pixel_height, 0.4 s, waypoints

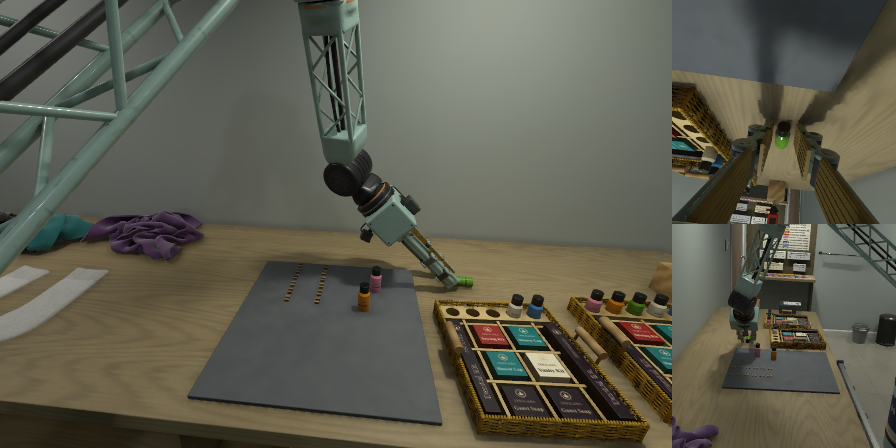R 269 411 689, 71 70 -7, 10 0 99, 33. Base. Camera 442, 1 39 92, 100 -2 0

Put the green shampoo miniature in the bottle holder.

R444272032500500500478 B500500500
